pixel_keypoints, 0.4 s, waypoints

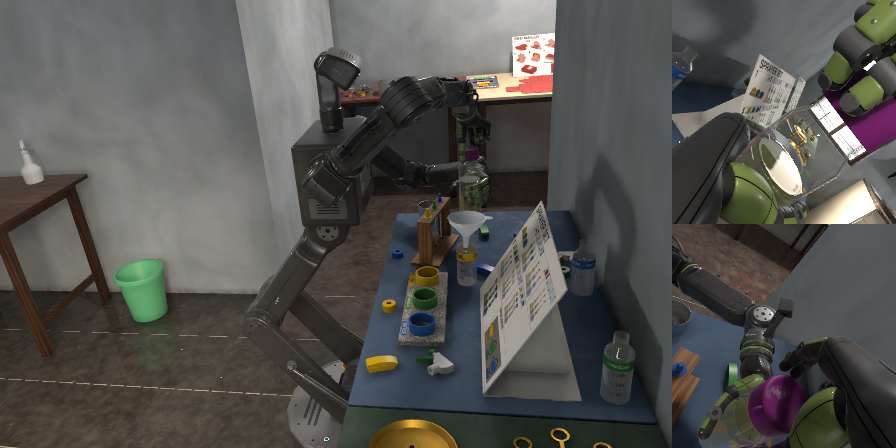R 381 -202 1592, 11 91 41, 56 -40 73, 80, tips 15 -1 124, 24 94 125, 6 94 125, -10 41 66, -21 39 60. L 364 -100 1609, -79 34 -52, -61 -25 75, 26, tips 15 -19 124, 21 -62 123, 4 -58 122, -13 -64 122, -28 -77 109. Base. Camera 1642, -11 -90 -41

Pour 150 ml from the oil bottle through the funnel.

R630330500626398506635386493t500515500i500486500m500486500l499500500 L651427500620444497628448503t501477496i500513497m500500500r500497501l500505500 B500500500
